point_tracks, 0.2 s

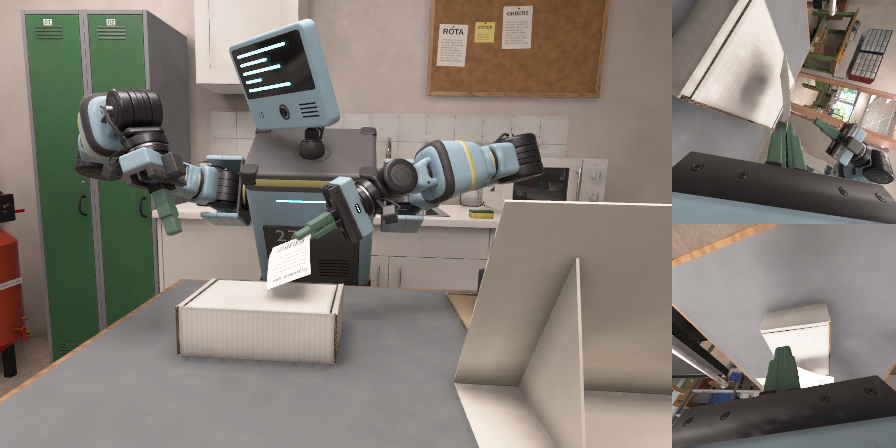R -266 5 704, 34 94 -9, 12 5 99, 0. L -57 22 755, -81 50 -31, -40 -85 -34, 0. Base. Camera 300, 2 -99 -15
0: (149.7, 158.1, 0.715)
1: (168.8, 225.7, 0.694)
2: (174.9, 226.3, 0.714)
10: (356.6, 202.4, 0.792)
11: (299.7, 230.9, 0.752)
12: (304.6, 240.6, 0.759)
base: (0.000, 0.000, 0.000)

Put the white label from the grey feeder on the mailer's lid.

0: (149.6, 158.0, 0.715)
1: (168.8, 225.6, 0.694)
2: (174.9, 226.2, 0.714)
10: (329.8, 202.4, 0.776)
11: (271.5, 234.2, 0.737)
12: (277.1, 243.7, 0.744)
